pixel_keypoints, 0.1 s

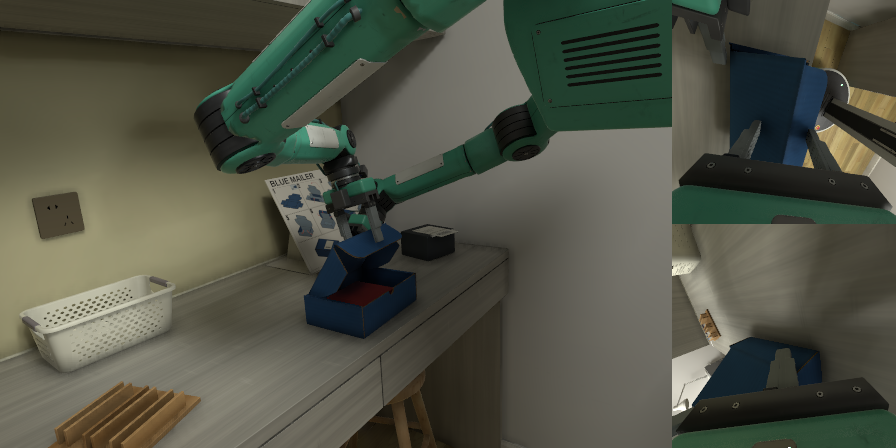R 41 107 1112, -35 86 -36, 50 50 70, 0. L 58 33 965, 29 96 3, 74 -20 -64, 67. Base. Camera 412, -8 -97 -22

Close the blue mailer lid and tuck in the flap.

R530509492513571491516576491 L510442500541518502511527498 B500500500
